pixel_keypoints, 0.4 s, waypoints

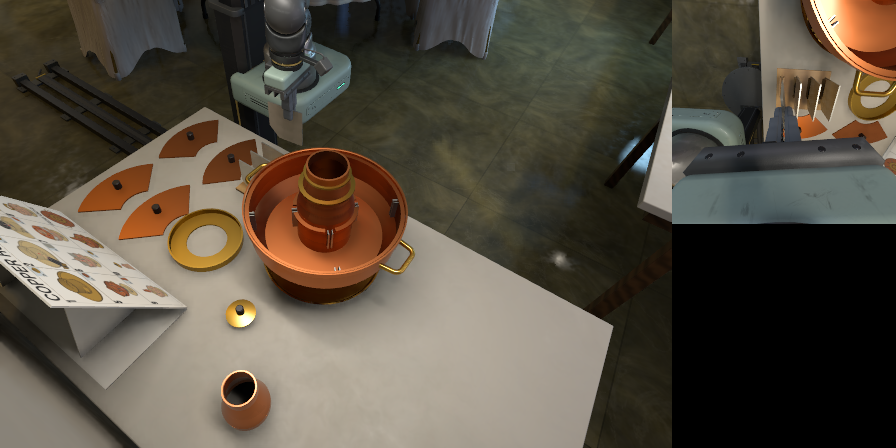R -105 -251 890, -6 61 79, -44 69 -57, 2. Base. Camera 1456, 6 -61 -79

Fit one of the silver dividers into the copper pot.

R457208330458296349458303351 B500500500
